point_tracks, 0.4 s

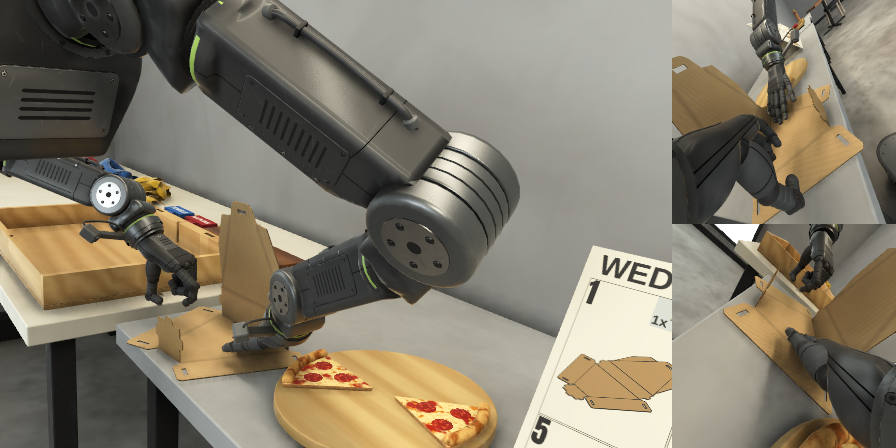R -105 223 843, -9 96 27, -44 -28 85, 26, tips 47 87 63, 23 122 79, 4 129 85, -15 121 82, -34 103 71. L -259 132 962, 7 99 16, -91 0 41, 26, tips 14 -13 91, 13 -66 91, 5 -36 63, -9 -34 55, -18 -33 50. Base. Camera 1190, 7 -97 -21
0: (264.3, 303.3, 0.811)
1: (265.2, 391.3, 0.823)
2: (254.0, 374.6, 0.863)
3: (0.047, 0.087, 0.063)
4: (0.023, 0.122, 0.079)
5: (0.004, 0.129, 0.085)
6: (-0.015, 0.121, 0.082)
7: (-0.034, 0.103, 0.071)
10: (164.0, 231.6, 0.943)
11: (161.1, 304.9, 0.971)
12: (184.1, 306.6, 0.952)
13: (0.014, -0.013, 0.091)
14: (0.013, -0.066, 0.091)
15: (0.005, -0.036, 0.063)
16: (-0.009, -0.034, 0.055)
17: (-0.018, -0.033, 0.050)
base: (0.000, 0.000, 0.000)

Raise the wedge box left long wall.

0: (264.1, 308.3, 0.816)
1: (264.3, 394.8, 0.828)
2: (256.8, 384.5, 0.855)
4: (0.023, 0.123, 0.079)
5: (0.003, 0.102, 0.105)
7: (-0.033, 0.103, 0.072)
10: (160.1, 241.2, 0.951)
11: (156.9, 313.7, 0.979)
12: (179.5, 315.6, 0.960)
13: (0.013, -0.013, 0.091)
17: (-0.017, -0.033, 0.050)
